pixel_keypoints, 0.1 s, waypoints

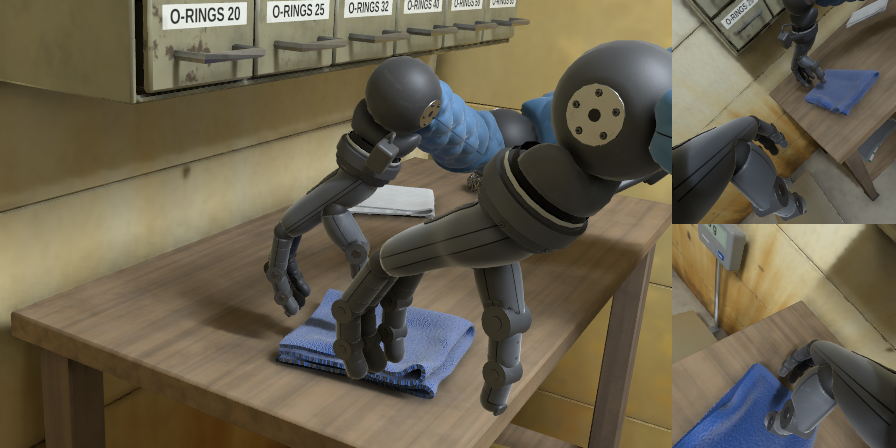R -11 75 859, 15 96 24, -94 6 33, 53, tips 17 12 123, 27 81 125, 6 82 125, -16 82 121. L 69 97 569, -5 95 30, 77 23 -59, 70, tips 17 -3 123, 27 -90 125, 6 -90 125, -16 -90 121. Camera 1222, 5 -95 -31

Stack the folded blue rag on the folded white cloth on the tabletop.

R470448516517617509458616515t500500500i501500500m500500500r500500500 L617459498659746501546680499t500500500i500500500m500500500r500500500
